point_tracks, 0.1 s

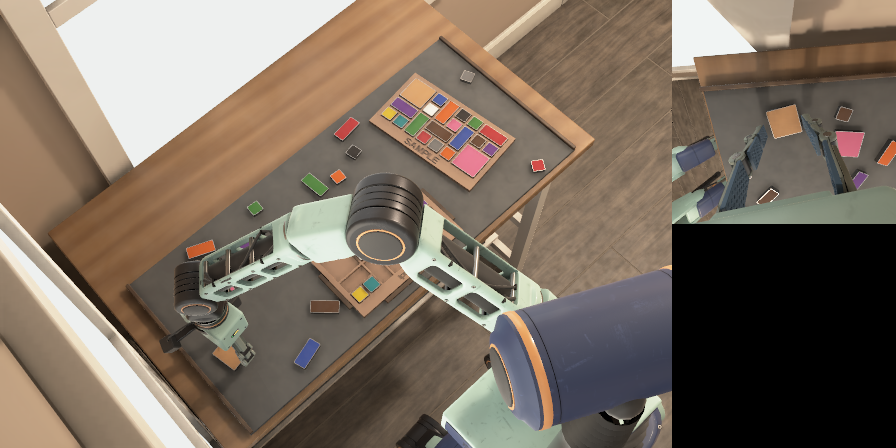R -191 215 1567, 7 42 90, -79 -53 31, 62. Base. Camera 1547, -7 -43 -90
0: (215.5, 321.7, 1.458)
1: (245.9, 356.6, 1.554)
2: (211.1, 330.3, 1.579)
base: (0.000, 0.000, 0.000)

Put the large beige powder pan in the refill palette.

0: (216.1, 322.1, 1.461)
1: (246.2, 357.0, 1.557)
2: (211.4, 330.7, 1.582)
